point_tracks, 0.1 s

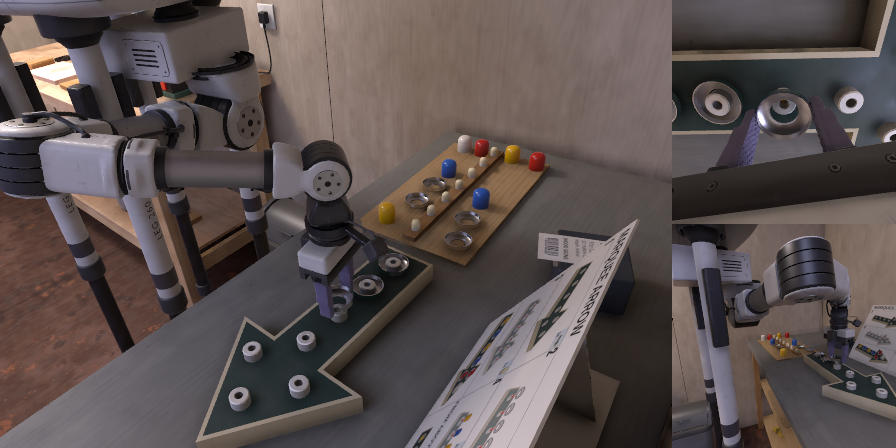R 2 114 755, 7 82 56, -49 52 -70, 53. Base. Camera 597, -7 -82 -56
0: (329.9, 233.7, 0.687)
1: (346.9, 281.4, 0.780)
2: (324.3, 310.5, 0.729)
base: (0.000, 0.000, 0.000)

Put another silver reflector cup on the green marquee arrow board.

0: (330.0, 236.7, 0.691)
1: (346.1, 285.8, 0.780)
2: (326.9, 311.2, 0.736)
